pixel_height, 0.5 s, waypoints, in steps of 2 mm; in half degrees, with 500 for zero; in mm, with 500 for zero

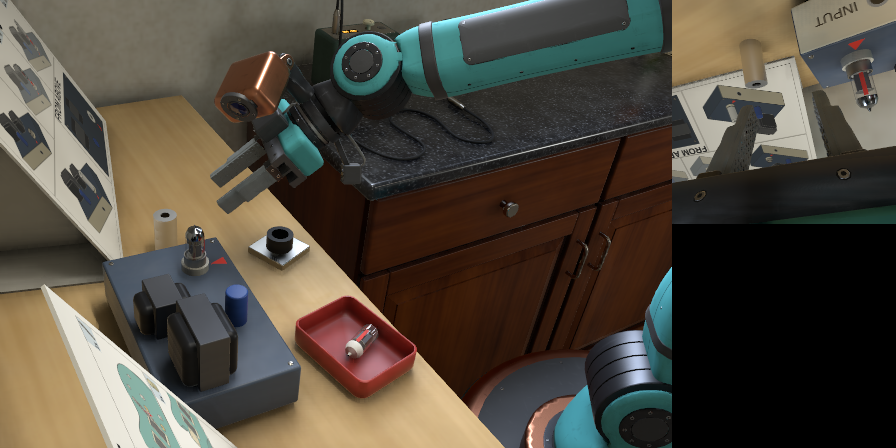R -88 482 756, -74 64 -21, 27 0 -96, 50. Camera 1396, 6 57 82, 100 -10 0

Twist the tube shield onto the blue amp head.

R194202429499445504500
